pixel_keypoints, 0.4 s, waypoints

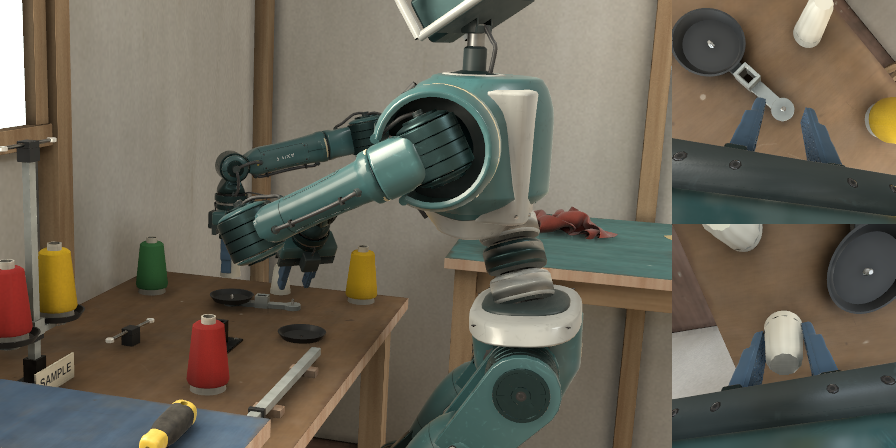R -223 86 1997, -4 98 19, -21 18 -96, 39. L -82 113 1864, -24 69 68, 92 -4 38, 40. Base. Camera 550, 4 -98 -20

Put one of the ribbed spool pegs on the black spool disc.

R396476455395559454396567457 L471522500
